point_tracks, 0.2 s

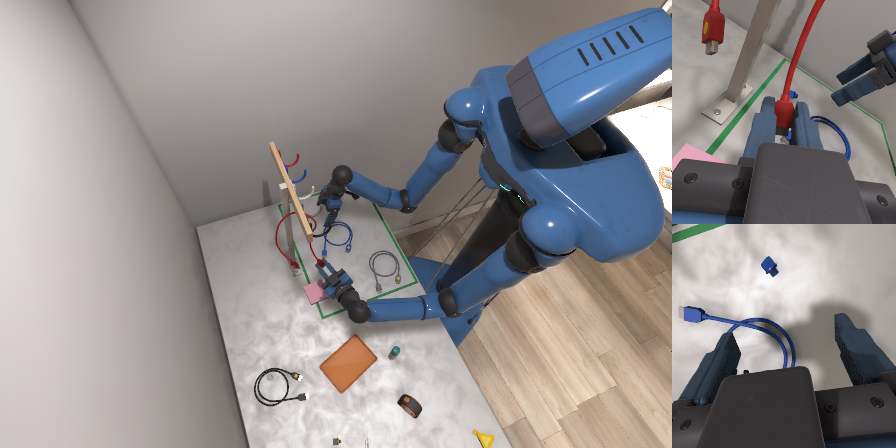R -47 -42 1467, -31 57 76, -29 -82 50, 94. L -49 146 1312, -55 -61 57, 77 -63 8, 19. Camera 1312, 4 -53 -85
0: (332.4, 193.3, 1.376)
1: (327.0, 224.1, 1.438)
2: (319.3, 201.1, 1.495)
10: (340.3, 287.9, 1.244)
11: (325.5, 260.5, 1.313)
12: (317.1, 267.5, 1.310)

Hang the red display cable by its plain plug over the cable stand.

10: (340.3, 287.9, 1.244)
11: (329.8, 257.0, 1.315)
12: (312.7, 271.2, 1.309)
